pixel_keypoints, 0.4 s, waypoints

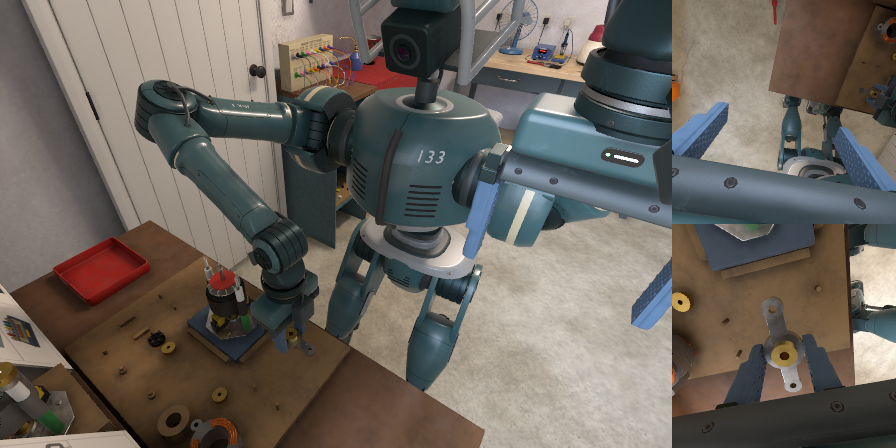R -80 197 621, -1 79 61, 58 -49 65, 39. L 167 36 270, -1 79 61, -82 -36 45, 110. Base. Camera 640, 1 -79 -61

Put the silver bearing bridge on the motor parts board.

R453640580448713578465686564 L796344501 B499500500
